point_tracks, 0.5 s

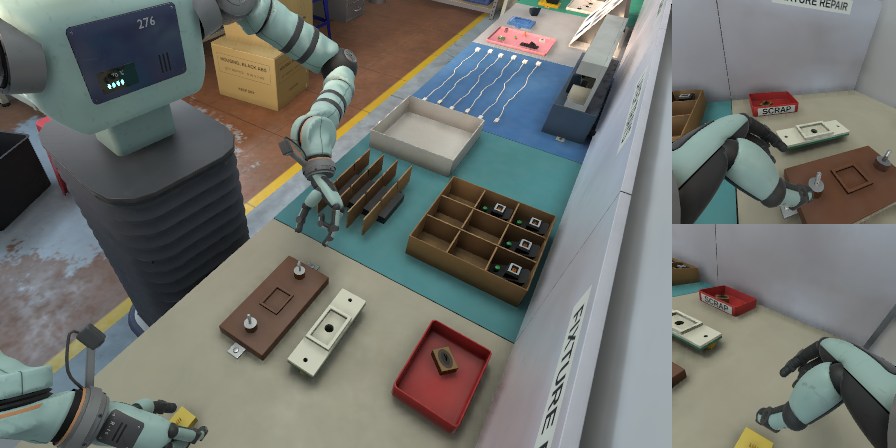R -200 260 537, 24 31 92, 86 38 -35, 28, tips 13 11 105, 13 67 105, 5 36 62. L -44 19 770, -43 90 3, -84 -41 36, 32, tips 13 -9 105, 12 -70 105, 5 -37 62. Base. Camera 657, 3 -70 -71
0: (118.1, 434.1, 0.427)
1: (171.0, 409.1, 0.546)
2: (197.4, 429.2, 0.529)
3: (0.013, 0.011, 0.105)
4: (0.013, 0.067, 0.105)
5: (0.005, 0.036, 0.062)
10: (339.2, 175.8, 0.767)
11: (301.1, 227.4, 0.779)
12: (323.2, 238.8, 0.761)
13: (0.013, -0.009, 0.105)
14: (0.012, -0.070, 0.105)
15: (0.005, -0.037, 0.062)
base: (0.000, 0.000, 0.000)

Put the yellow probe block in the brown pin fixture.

0: (113.9, 434.4, 0.480)
1: (164.2, 412.3, 0.599)
2: (185.8, 429.4, 0.583)
3: (0.012, 0.014, 0.105)
4: (0.013, 0.064, 0.106)
10: (339.1, 175.7, 0.767)
11: (300.9, 227.3, 0.779)
12: (323.0, 238.6, 0.760)
